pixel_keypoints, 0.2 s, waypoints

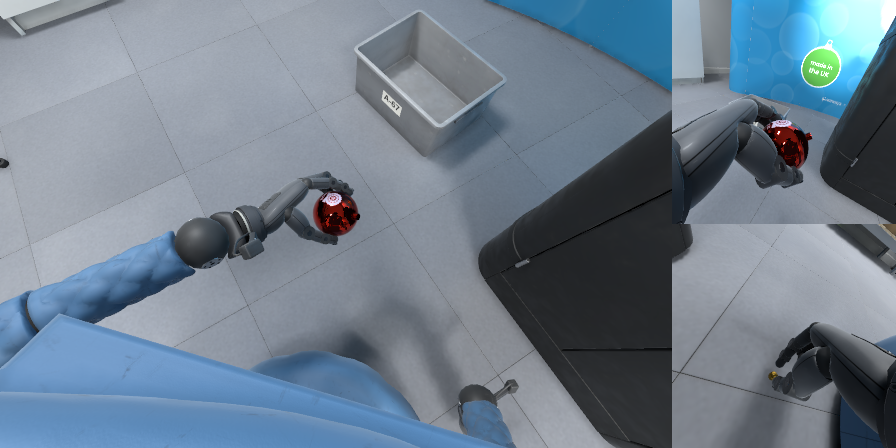R 335 477 814, 6 18 98, 31 93 -19, 5, tips 17 31 123, 25 62 125, 6 44 75, -13 41 67. L 0 -14 576, 80 31 51, -24 95 -20, 71, tips 17 -7 123, 28 -93 125, 6 -95 124, -16 -89 121. Head 15 69. Camera 970, 0 -36 -93

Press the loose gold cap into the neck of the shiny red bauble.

R653820510633781507634793509t500502499i500496499m500500499r500500500 L437450500494518502504456497t504463493i498525500m498513499r500500500 E499500
